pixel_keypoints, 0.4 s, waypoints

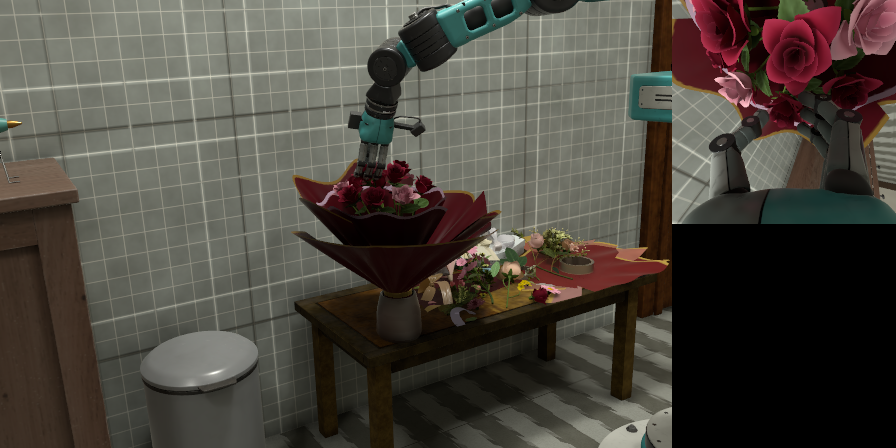R 61 -114 1293, -17 78 60, 3 62 -79, 32, tips 0 -24 121, 19 21 123, 0 24 123, -19 20 123. Camera 604, -6 -97 -25

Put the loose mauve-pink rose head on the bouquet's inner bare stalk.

R542337502528408497530423506t500503500i500499500m500498499r500500500
